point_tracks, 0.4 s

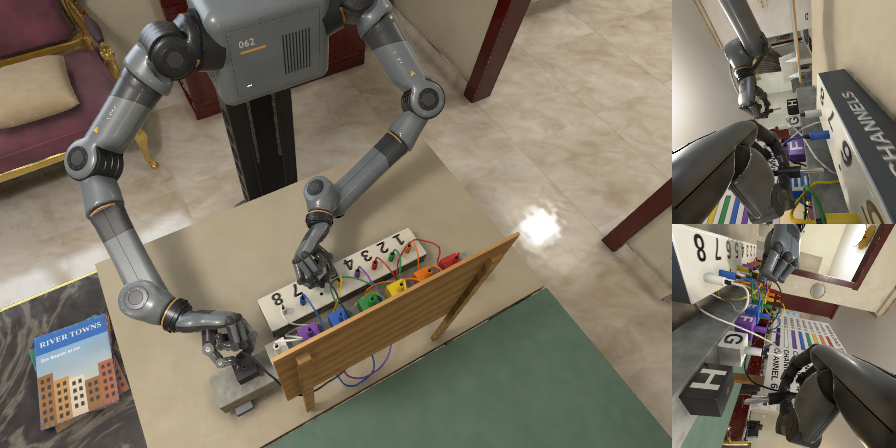R -179 261 837, 49 87 -6, 87 -50 -3, 0, tips 14 33 108, 25 54 109, 6 45 63, -14 43 55. L -29 139 1004, 46 89 -6, 72 -33 61, 1, tips 16 -32 108, 25 -54 110, 6 -45 63, -14 -43 56. Base. Camera 1896, 3 -52 -86
0: (210.7, 304.7, 0.844)
1: (236.3, 362.7, 0.837)
2: (245.4, 357.5, 0.836)
3: (0.014, 0.033, 0.108)
4: (0.025, 0.054, 0.109)
5: (0.006, 0.045, 0.063)
6: (-0.014, 0.043, 0.055)
10: (298.3, 237.1, 1.011)
11: (325.5, 281.8, 1.011)
12: (318.7, 285.6, 0.998)
13: (0.016, -0.032, 0.108)
14: (0.025, -0.054, 0.110)
15: (0.006, -0.045, 0.063)
16: (-0.014, -0.043, 0.056)
base: (0.000, 0.000, 0.000)

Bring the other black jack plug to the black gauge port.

0: (208.0, 306.9, 0.849)
1: (236.6, 362.8, 0.844)
2: (244.9, 357.7, 0.841)
3: (0.019, 0.045, 0.103)
4: (0.024, 0.043, 0.102)
6: (-0.014, 0.043, 0.056)
10: (298.1, 238.1, 1.018)
11: (325.0, 282.8, 1.015)
12: (318.6, 286.3, 1.003)
13: (0.021, -0.046, 0.102)
14: (0.024, -0.042, 0.101)
